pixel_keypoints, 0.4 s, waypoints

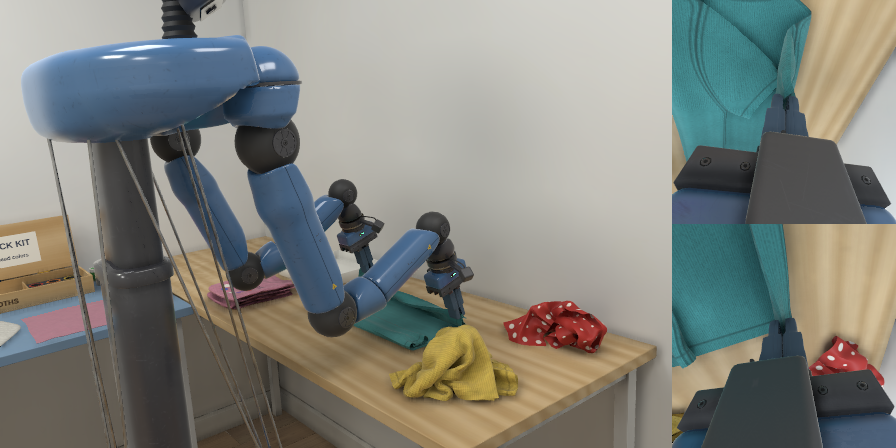R 284 206 1471, 30 88 36, 75 -45 48, 5. L 85 118 1699, 30 88 36, 75 -45 48, 5. Base. Camera 1368, -7 -98 -20

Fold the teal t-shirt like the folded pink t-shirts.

R599574493610642495619630497 L503526487523576490515586489 B500500500
